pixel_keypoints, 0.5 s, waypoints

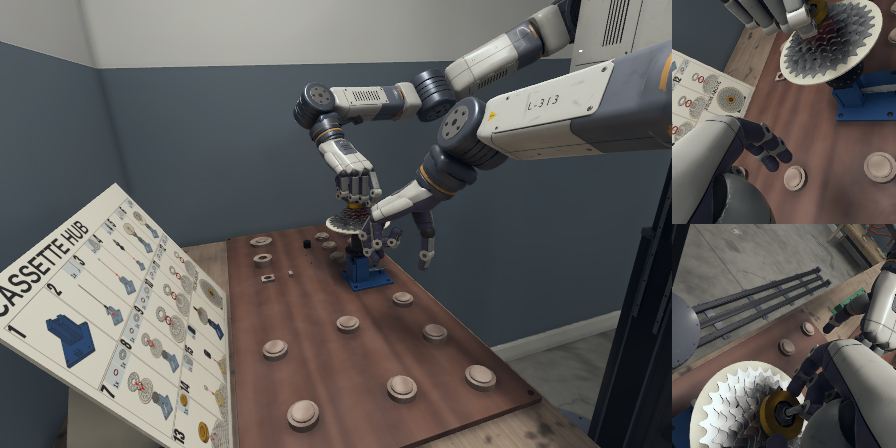R 42 -34 710, 4 94 34, 64 24 -73, 21, tips 17 21 107, 17 71 108, 6 44 74, -10 41 66, -21 39 60. L 102 54 560, 5 94 34, 85 14 -51, 61, tips 15 -8 124, 24 -85 125, 6 -85 125, -10 -40 66, -21 -39 60. Base. Camera 1210, -5 -94 -34

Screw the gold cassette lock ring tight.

R517384502520470498519476507t500504499i501493498m500500497r500500497l501500497 L563440500588556498538542502t500501500i500500500m500500500r500500499l500500500 B500500500
